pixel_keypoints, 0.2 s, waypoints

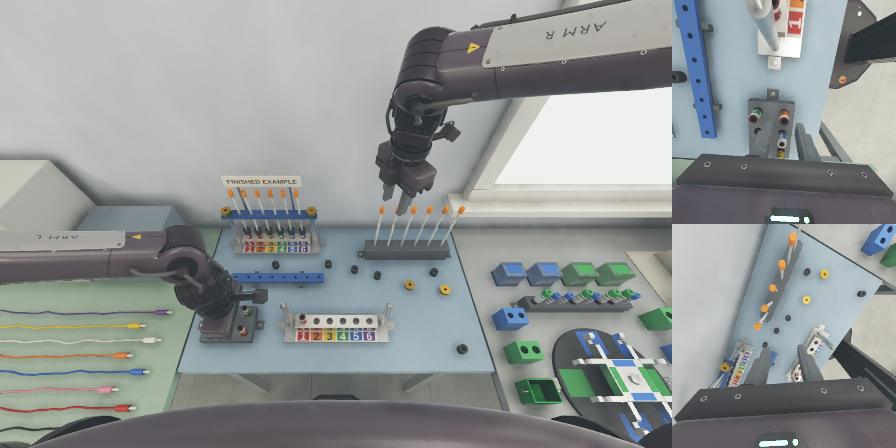R 124 -46 566, -1 61 79, 50 69 -52, 38. L -234 233 627, -1 61 79, 0 79 -61, 32. Base. Head 0 52. Camera 1582, 0 -61 -79

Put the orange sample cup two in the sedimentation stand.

R571398502549452505568481499 L384620510398665509404632509 B500500500
